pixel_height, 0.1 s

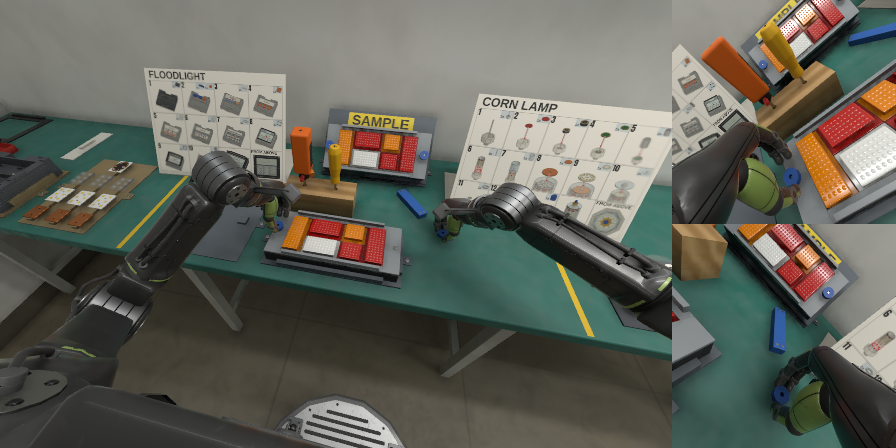R 272 500 417, 0 100 0, -4 0 100, 18, tips 15 31 124, 24 64 125, 6 64 125, -10 40 63, -21 40 56. L -134 441 408, 0 100 -1, -22 -1 -97, 33, tips 15 -23 125, 24 -71 126, 6 -71 125, -10 -40 66, -22 -39 60. Base. Head 12 48. Camera 513, 0 75 67, 100 0 0

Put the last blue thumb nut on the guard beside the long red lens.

R443231018500500500485t501516496i499493498m499491496r500500497l500500498 L278219072500500500499t500500500i500500500m500500500r500500500l500500500 B500500500
